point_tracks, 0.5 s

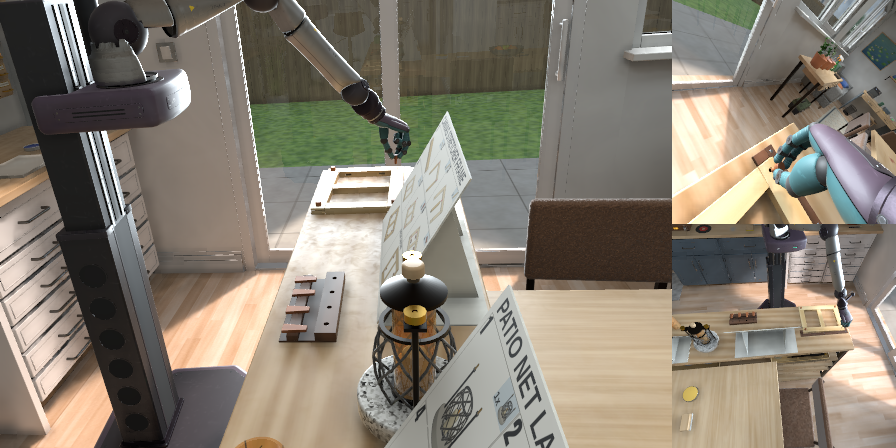R 174 -207 1582, 11 90 43, 93 -24 27, 6, tips 15 37 124, 24 57 125, 6 58 126, -10 43 56, -22 41 51. Base. Camera 552, -7 -90 -42
0: (391.4, 112.8, 1.531)
1: (390.1, 153.8, 1.579)
2: (397.8, 152.0, 1.586)
3: (0.015, 0.037, 0.124)
4: (0.024, 0.057, 0.125)
5: (0.006, 0.058, 0.126)
6: (-0.010, 0.043, 0.056)
7: (-0.022, 0.041, 0.051)
base: (0.000, 0.000, 0.000)

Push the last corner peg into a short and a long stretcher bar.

0: (391.5, 113.5, 1.531)
1: (391.1, 154.2, 1.580)
2: (397.2, 152.8, 1.585)
3: (0.015, 0.051, 0.119)
4: (0.023, 0.051, 0.123)
5: (0.006, 0.050, 0.122)
7: (-0.021, 0.041, 0.051)
